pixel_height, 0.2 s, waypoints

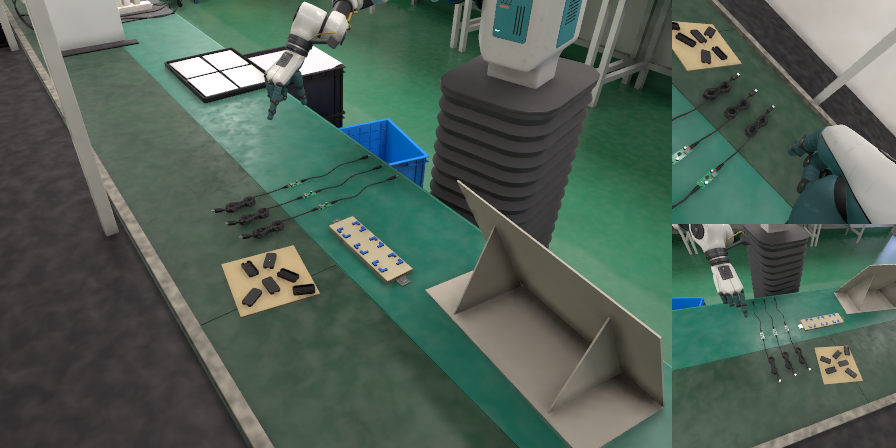R -130 619 1288, 0 100 -1, -69 0 -73, 72, tips 15 -12 123, 15 106 124, 6 43 74, -10 40 66, -22 39 59. Base. Camera 810, 0 61 79, 100 1 0

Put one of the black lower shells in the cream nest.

R287107193501500500499t500500500i500500500m500500500r500500500l500500500 B523544534
